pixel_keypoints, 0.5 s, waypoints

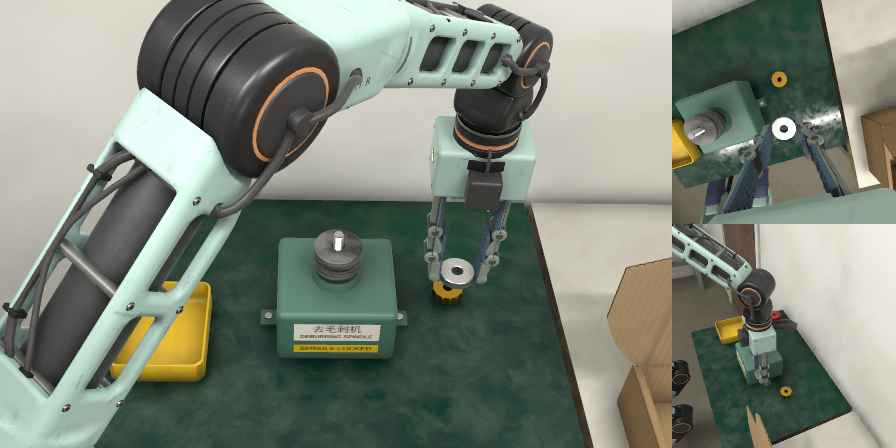R 138 42 1002, -5 71 71, 100 5 1, 38. Camera 879, 4 -71 -70

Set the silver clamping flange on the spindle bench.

R633551581599650574637653574
